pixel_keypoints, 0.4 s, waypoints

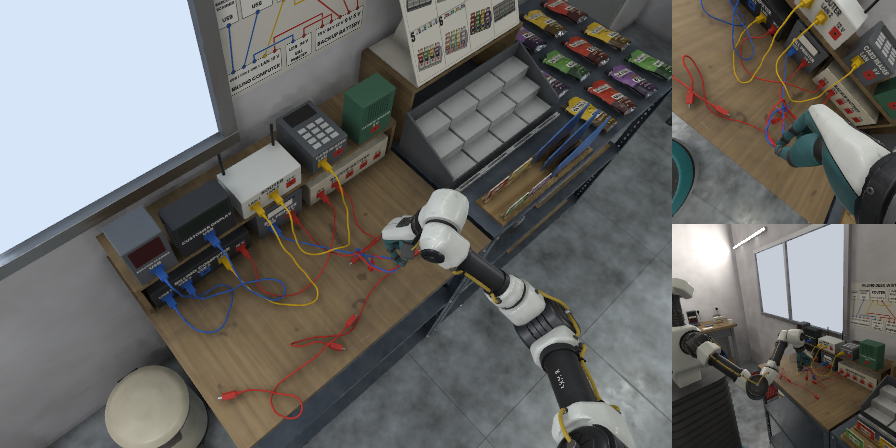R 144 81 1106, 15 69 71, -76 -38 52, 0, tips 16 42 124, 17 52 126, 6 45 63, -10 43 56, -22 42 51. Base. Camera 1967, 5 -50 -86

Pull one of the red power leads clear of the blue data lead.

R561497500568555499560550499t501521491i503480491m500500501r500500500l501499500 B500500500
